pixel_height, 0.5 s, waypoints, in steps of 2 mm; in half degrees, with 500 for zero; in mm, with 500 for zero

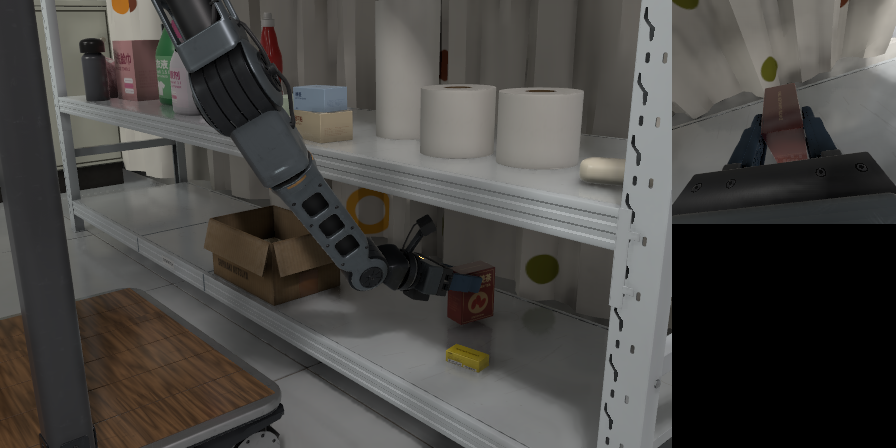R 221 432 1123, 84 31 45, 47 2 -88, 45. Camera 631, -1 28 96, 100 2 0

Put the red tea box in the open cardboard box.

R364243128513498484490
